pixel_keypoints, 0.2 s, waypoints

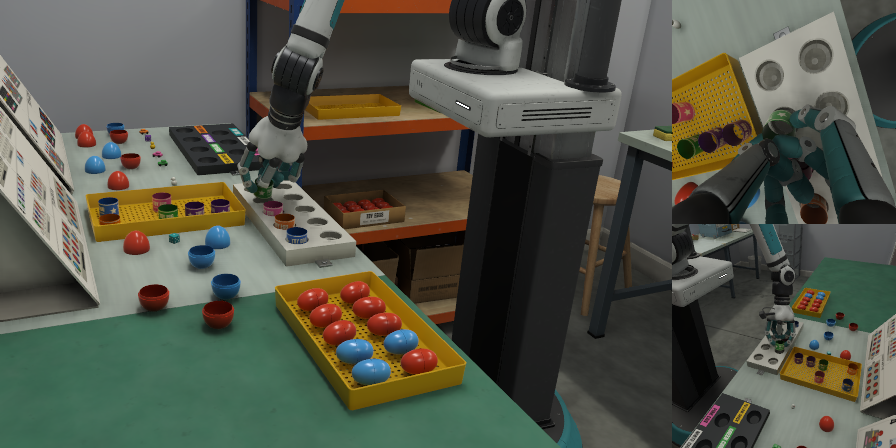R -131 -74 1345, -27 73 63, 55 65 -52, 20, tips 0 29 98, 23 -7 147, 5 -12 115, -6 -11 115, -24 -6 148. Camera 527, 5 -92 -39

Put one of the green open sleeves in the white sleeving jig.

R444370503425436504436457502t500499502i484501493m487499487r513498488l514501494
